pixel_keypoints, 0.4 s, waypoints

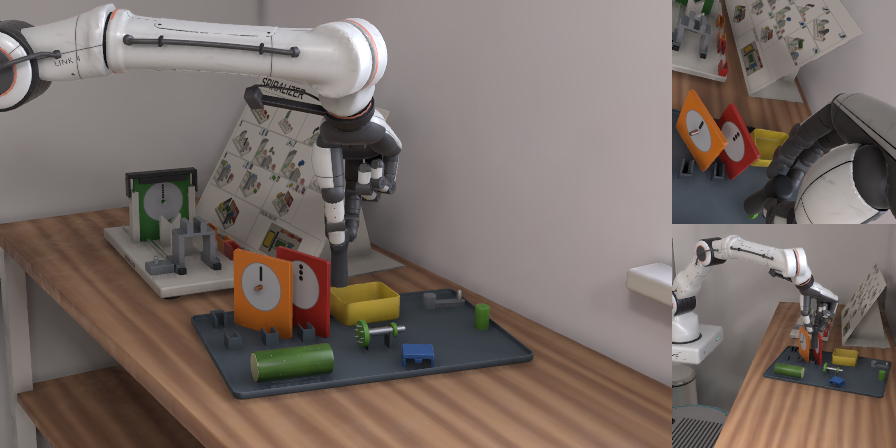R 5 9 1494, -1 96 29, 14 -28 95, 19, tips 21 46 176, 34 86 178, 9 86 178, -14 61 80, -31 59 72. Base. Camera 1450, 2 -96 -29

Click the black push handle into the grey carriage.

R458323532457451536457445527t502519494i498490496m500492497r499500501l501500500 B500500500
